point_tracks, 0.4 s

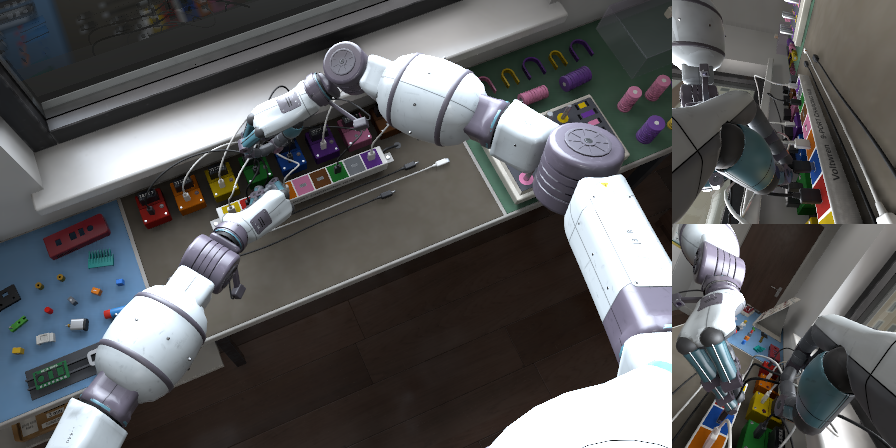R -155 -141 1301, -43 50 76, -82 14 -55, 0, tips 24 51 134, 28 67 136, 9 56 79. L -144 -68 1340, -16 -46 87, -89 45 8, 0, tips 18 -47 153, 25 -66 156, 9 -55 79. Base. Camera 1299, 0 -37 -93
0: (278.9, 114.6, 1.210)
1: (261.6, 151.7, 1.306)
2: (252.7, 152.5, 1.295)
3: (0.024, 0.051, 0.134)
4: (0.028, 0.067, 0.136)
5: (0.009, 0.056, 0.079)
10: (268.7, 216.3, 1.236)
11: (260.5, 192.1, 1.341)
12: (269.0, 187.6, 1.340)
13: (0.018, -0.047, 0.153)
14: (0.025, -0.066, 0.156)
15: (0.009, -0.055, 0.079)
base: (0.000, 0.000, 0.000)

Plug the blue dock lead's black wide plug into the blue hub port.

0: (278.5, 114.2, 1.210)
1: (261.3, 151.2, 1.306)
2: (252.4, 152.1, 1.295)
3: (0.025, 0.062, 0.128)
4: (0.029, 0.056, 0.130)
5: (0.008, 0.056, 0.079)
10: (267.5, 220.8, 1.253)
11: (259.4, 196.9, 1.359)
12: (267.9, 192.5, 1.358)
13: (0.022, -0.055, 0.151)
14: (0.027, -0.056, 0.152)
15: (0.009, -0.055, 0.080)
